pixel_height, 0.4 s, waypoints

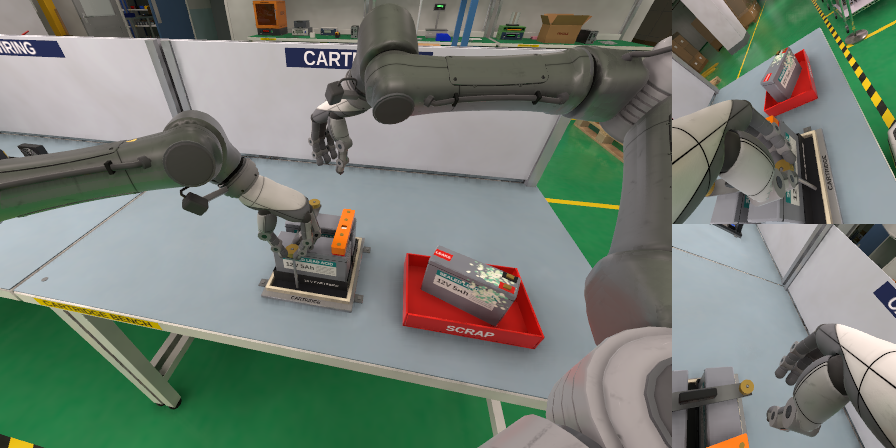R -10 257 514, 0 100 0, -61 0 79, 36, tips 14 25 134, 25 77 135, 6 77 135, -12 77 132. L -82 359 365, -1 100 0, -99 -1 -14, 12, tips 16 -37 133, 24 -61 134, 6 -70 136, -12 -61 131. Base. Head -24 39. Camera 484, 0 63 78, 100 0 0

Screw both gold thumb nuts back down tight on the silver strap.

R330162225500500500499t500500500i500501500m500500500r500500500 L291246126500542498488t502481493i499507497m500510496r500500500 B500500500 E501500
